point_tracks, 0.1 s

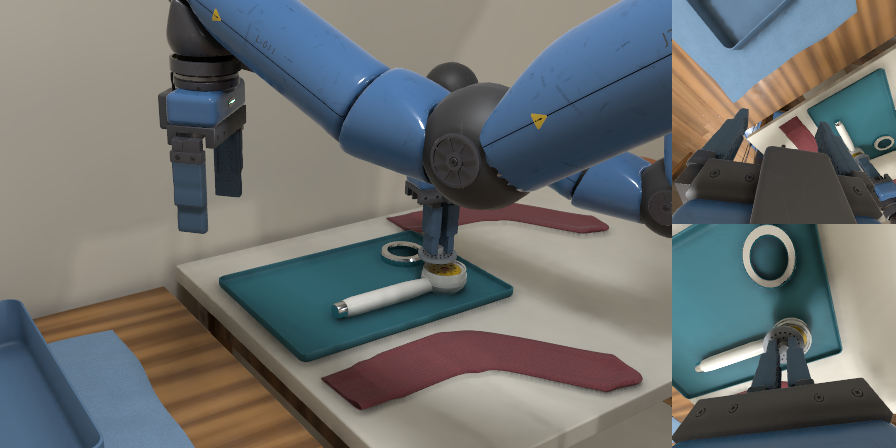R 148 28 1164, -2 92 39, 93 -12 35, 14. L -129 -23 837, -2 92 39, 21 -37 90, 94. Base. Camera 547, 2 -92 -39
0: (443.8, 163.0, 1.118)
1: (427.0, 243.6, 1.158)
2: (447.8, 240.6, 1.170)
10: (206.0, 86.4, 0.791)
11: (228.9, 182.6, 0.889)
12: (190.1, 221.0, 0.786)
base: (0.000, 0.000, 0.000)

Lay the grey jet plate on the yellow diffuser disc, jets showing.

0: (451.2, 169.0, 1.120)
1: (438.7, 248.7, 1.162)
2: (450.9, 246.8, 1.169)
10: (205.2, 86.9, 0.791)
11: (228.2, 183.0, 0.889)
12: (189.3, 221.4, 0.786)
